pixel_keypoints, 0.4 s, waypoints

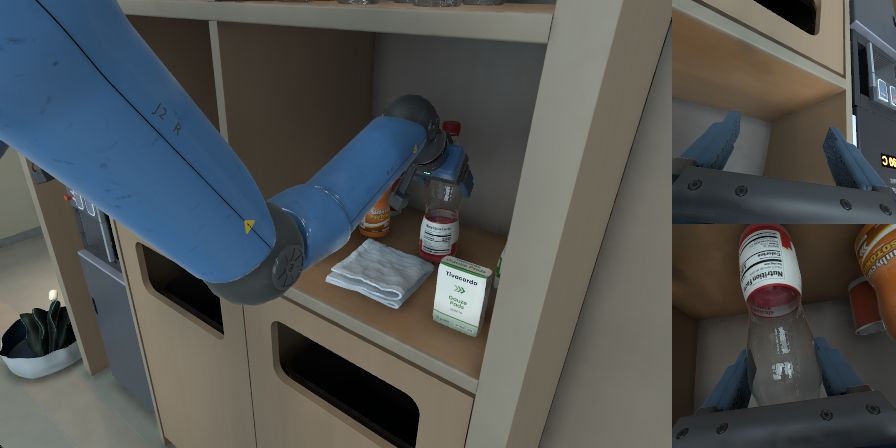R 197 -73 819, 43 30 85, -82 -26 50, 67. L -461 -128 922, 23 28 93, -95 -15 28, 94. Camera 445, 1 -89 -45

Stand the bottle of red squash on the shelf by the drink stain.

R589378484628430488586416483 L225362500
